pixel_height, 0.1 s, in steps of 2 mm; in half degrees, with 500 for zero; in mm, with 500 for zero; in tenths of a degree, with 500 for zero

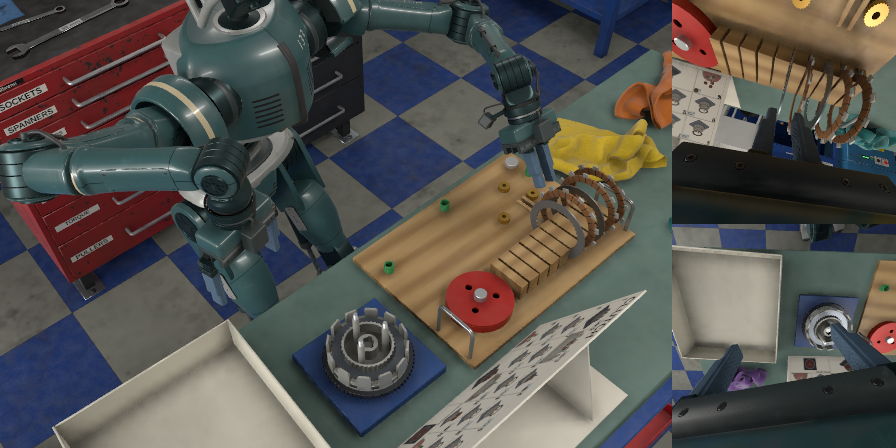R -182 845 673, 0 100 0, 59 0 81, 110. L 338 1004 994, 31 81 -50, 78 8 62, 20. Base. Camera 2032, -4 74 67, 100 6 0

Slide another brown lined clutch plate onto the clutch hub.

R246268593 L550176510504499492500 B500500500
